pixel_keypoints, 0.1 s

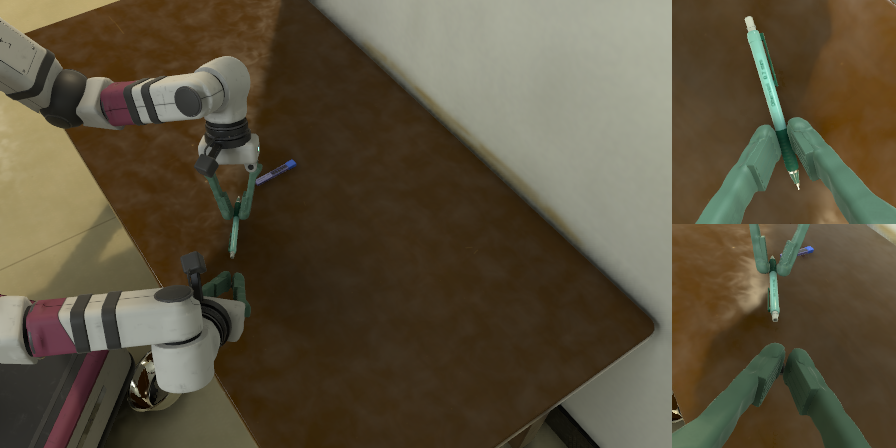R -153 87 1031, 13 -34 93, 99 13 -8, 2. L -160 -24 1138, 3 87 49, -100 2 2, 9. Camera 934, 1 -62 -79

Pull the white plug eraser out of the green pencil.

R372668508399614508411619507 L395376514397474520409473521
